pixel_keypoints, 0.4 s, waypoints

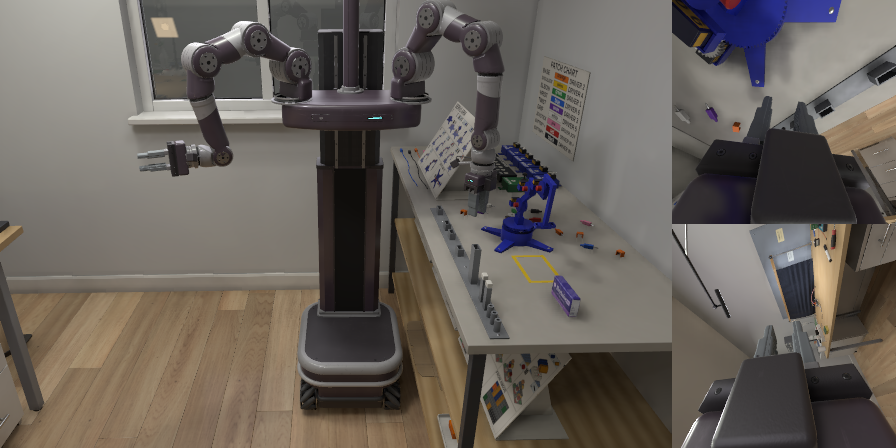R -554 -177 1515, -94 15 -31, 3 94 35, 26. L 432 -43 1615, 1 90 43, -77 28 -57, 34. Base. Camera 725, -1 -91 -42

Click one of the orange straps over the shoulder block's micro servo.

R350400499306395499309418499 L643422500634481500645474500 B394497501
